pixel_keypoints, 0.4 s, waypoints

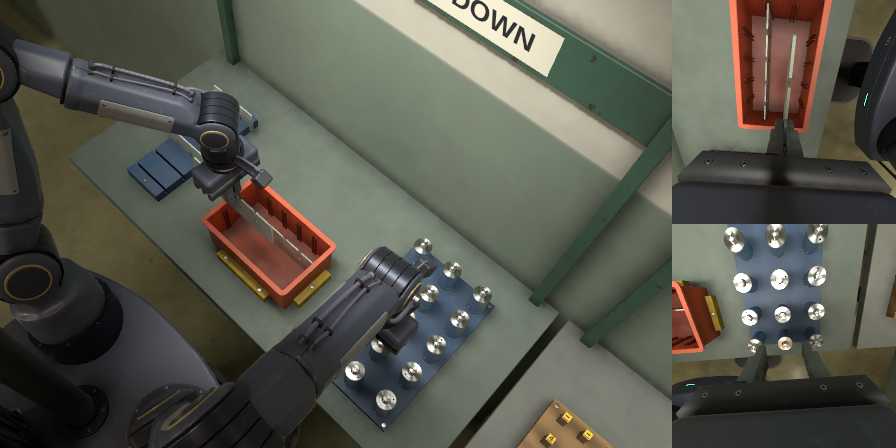R 62 181 998, -3 49 87, 72 61 -32, 50. L -190 -49 1138, -3 49 87, -69 62 -37, 2. Base. Camera 1138, 3 -49 -87

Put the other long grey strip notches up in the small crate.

R544626500 L416448496418505498424497496 B500500500
